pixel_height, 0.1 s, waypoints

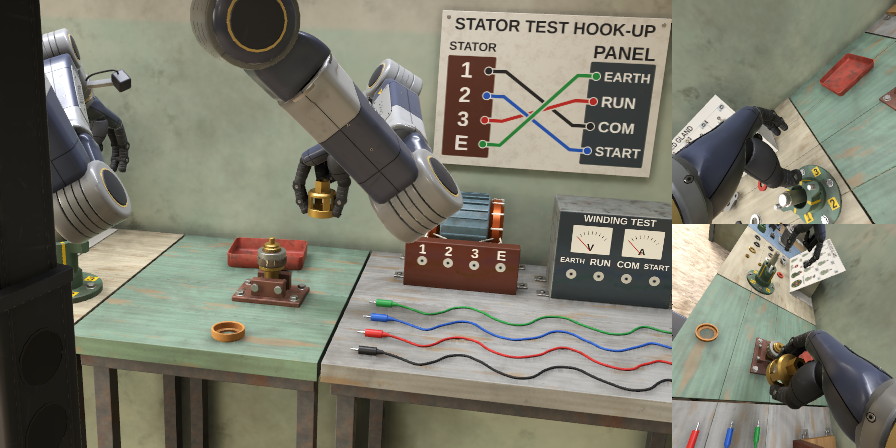R -12 360 1311, 0 100 1, -87 -1 49, 39, tips 15 19 124, 24 73 126, 6 74 125, -10 43 56, -22 42 51. L -395 330 1408, 0 100 0, -26 0 -97, 67, tips 15 -6 124, 24 -88 125, 6 -88 125, -10 -40 66, -21 -39 59. Base. Camera 548, 1 28 96, 100 -3 0

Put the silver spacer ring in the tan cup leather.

R344207194498531500486t503532490i497482495m500482494r500500500l500500500 L127173211500510500499t500500500i500500500m500500500r501500500l500500500 B501500500
